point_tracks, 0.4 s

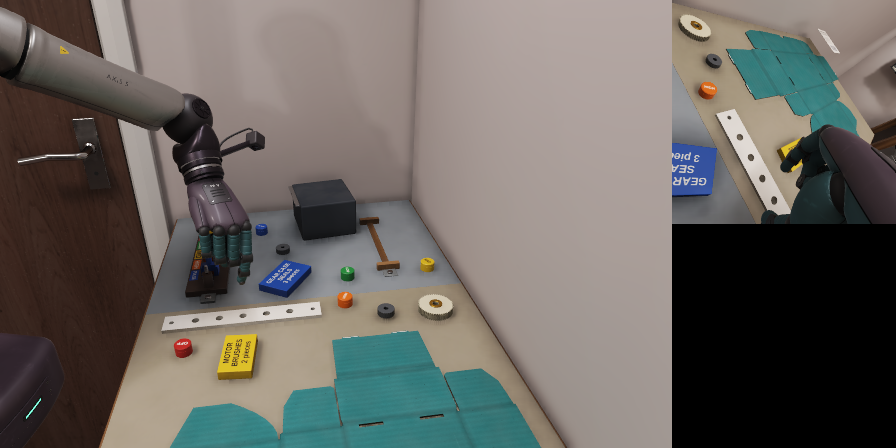R -158 66 782, -4 92 39, 57 34 -75, 28, tips 15 17 124, 15 76 125, 6 43 74, -10 40 66, -22 39 59. Base. Camera 483, -3 -89 -45
0: (228.5, 192.6, 0.735)
1: (225.6, 260.0, 0.800)
2: (238.7, 272.9, 0.764)
3: (0.015, 0.017, 0.124)
4: (0.015, 0.076, 0.125)
5: (0.006, 0.043, 0.074)
6: (-0.010, 0.040, 0.066)
7: (-0.022, 0.039, 0.059)
base: (0.000, 0.000, 0.000)

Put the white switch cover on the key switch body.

0: (230.5, 222.0, 0.716)
1: (239.1, 284.4, 0.791)
2: (239.7, 302.5, 0.748)
4: (0.015, 0.077, 0.125)
5: (0.006, 0.044, 0.073)
6: (-0.010, 0.040, 0.065)
7: (-0.021, 0.039, 0.060)
